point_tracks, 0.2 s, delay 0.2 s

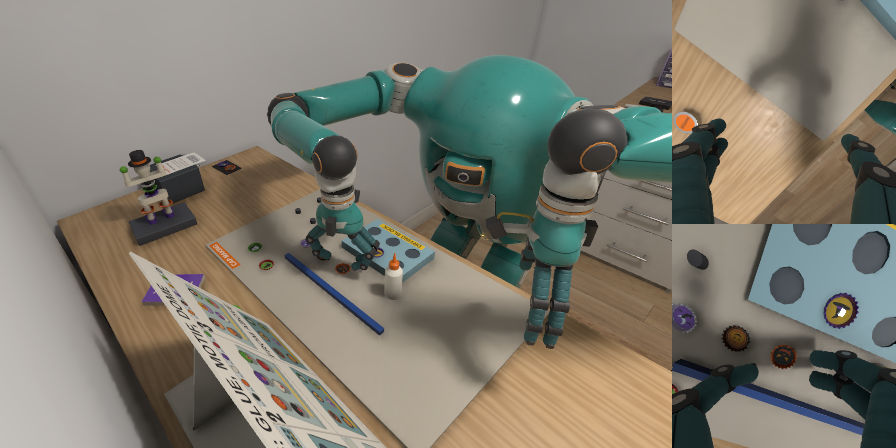R 13 77 790, 6 80 60, 92 18 -34, 49, tips 0 -34 130, 12 32 131, -12 32 131. L 281 102 559, 6 81 59, 24 -58 77, 126, tips 0 73 146, 12 -71 147, -12 -71 147. Base. Camera 557, -5 -81 -59
0: (338.0, 212.5, 0.718)
1: (325.8, 257.4, 0.802)
2: (357.4, 264.7, 0.778)
3: (0.000, -0.034, 0.130)
4: (0.012, 0.032, 0.131)
5: (-0.012, 0.032, 0.131)
10: (555.3, 227.3, 0.488)
11: (525.2, 260.7, 0.615)
12: (540.7, 335.8, 0.502)
13: (0.000, 0.073, 0.146)
14: (0.012, -0.071, 0.147)
15: (-0.012, -0.071, 0.147)
base: (0.000, 0.000, 0.000)

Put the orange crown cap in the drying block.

0: (338.1, 217.2, 0.725)
1: (328.2, 261.9, 0.806)
2: (354.9, 268.1, 0.787)
3: (0.000, -0.025, 0.130)
4: (0.012, 0.023, 0.131)
5: (-0.012, 0.023, 0.131)
10: (555.2, 226.9, 0.488)
11: (525.1, 260.4, 0.615)
12: (540.6, 335.5, 0.502)
